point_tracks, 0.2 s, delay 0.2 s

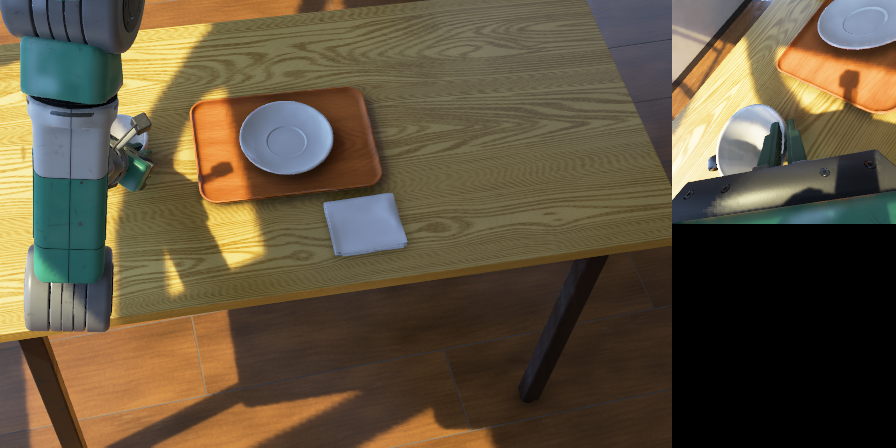R -320 -117 1743, 21 -18 96, 84 54 -9, 8. Base. Camera 1438, 5 -56 -82
0: (108.8, 160.4, 1.628)
1: (132.3, 146.9, 1.744)
2: (146.6, 156.2, 1.742)
base: (0.000, 0.000, 0.000)

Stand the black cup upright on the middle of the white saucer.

0: (110.9, 151.7, 1.612)
1: (136.3, 140.1, 1.728)
2: (146.4, 146.7, 1.726)
